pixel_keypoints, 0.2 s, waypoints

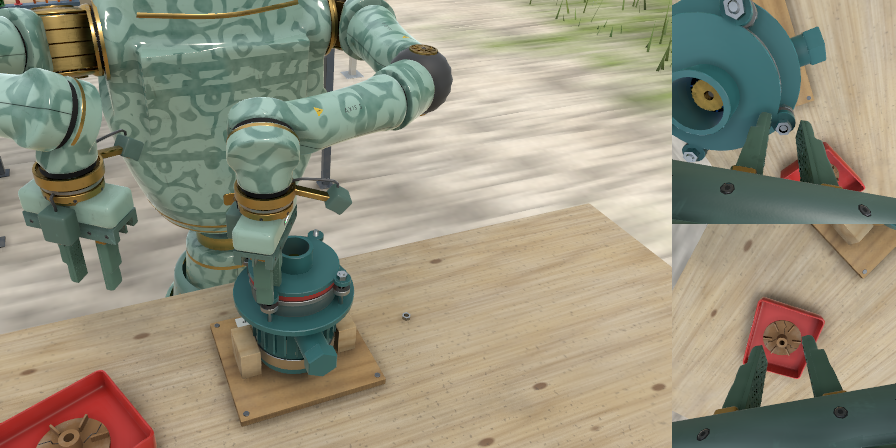R -286 59 723, -4 81 59, 96 19 -19, 36. L -85 78 775, -3 82 57, -19 56 -81, 26. Base. Camera 720, 4 -81 -58

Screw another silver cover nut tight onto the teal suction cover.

R239446500240566500281580500 L429473499435608500429573498 B500500500
